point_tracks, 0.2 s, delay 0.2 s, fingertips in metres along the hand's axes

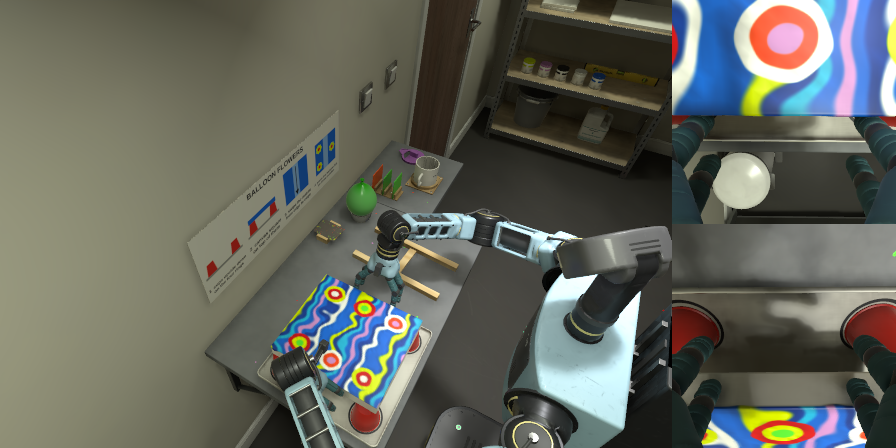R 116 194 1194, -15 85 51, 86 37 -36, 100, tips 19 -58 131, 19 58 131, -19 58 131, -19 -58 131. L -49 389 1005, 15 49 86, 86 37 -36, 100, tips 19 58 131, 19 -58 131, -19 -58 131, -19 58 131. Base. Camera 1095, -1 -70 -71
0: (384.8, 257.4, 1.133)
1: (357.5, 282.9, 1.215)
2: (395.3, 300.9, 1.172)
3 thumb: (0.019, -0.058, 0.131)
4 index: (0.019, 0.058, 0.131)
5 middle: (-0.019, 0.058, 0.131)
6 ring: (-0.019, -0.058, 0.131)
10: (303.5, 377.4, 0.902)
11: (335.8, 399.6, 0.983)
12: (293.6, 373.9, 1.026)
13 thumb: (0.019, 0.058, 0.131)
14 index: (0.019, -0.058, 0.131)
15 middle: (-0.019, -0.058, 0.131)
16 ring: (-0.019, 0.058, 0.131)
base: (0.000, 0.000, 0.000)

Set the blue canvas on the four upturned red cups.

0: (390.8, 244.7, 1.139)
1: (363.2, 271.1, 1.221)
2: (401.2, 288.3, 1.179)
5 middle: (-0.019, 0.057, 0.131)
10: (294.3, 386.2, 0.869)
11: (328.4, 408.2, 0.950)
12: (285.8, 381.7, 0.993)
14 index: (0.019, -0.057, 0.132)
